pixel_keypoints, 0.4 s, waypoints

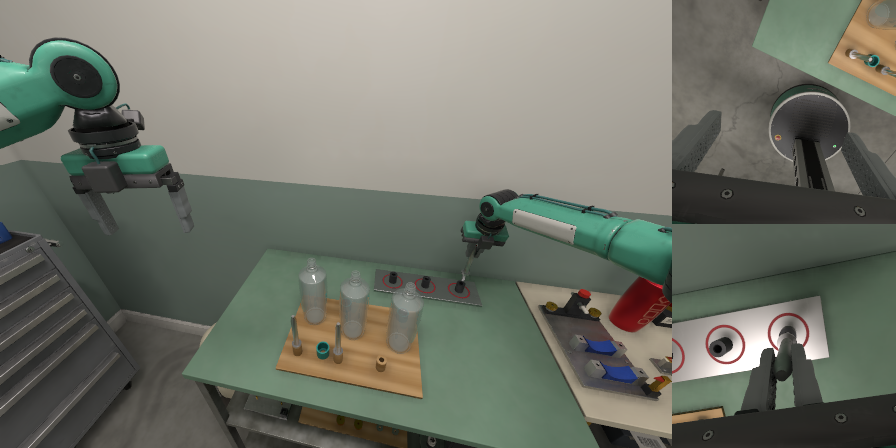R 435 93 829, 5 68 73, 98 12 -17, 14. L -301 1 418, 0 84 54, 100 -3 5, 110. Base. Camera 707, 0 -84 -54

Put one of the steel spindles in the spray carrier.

R647509510630546507636547510 L279390500 B500500500
